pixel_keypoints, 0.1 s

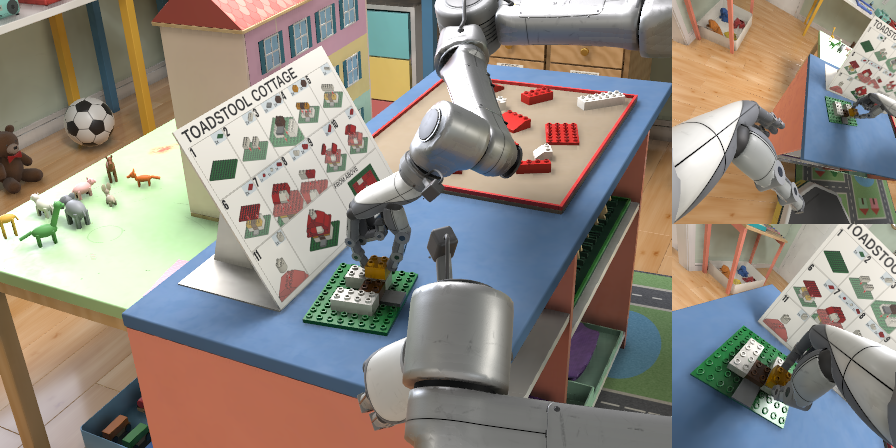R 63 55 1288, 7 88 47, -94 -10 33, 13, tips 15 31 134, 16 72 135, 7 49 68, -12 46 60. L 105 144 854, 53 16 84, 81 -40 -43, 104, tips 9 10 133, 25 -112 135, 6 -113 135, -11 -113 131. Base. Camera 716, -7 -88 -48

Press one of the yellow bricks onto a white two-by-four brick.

R537453503548562504536559501t496529489i505470488m500499500r500500500 L547714500660684500553745500 B500500500
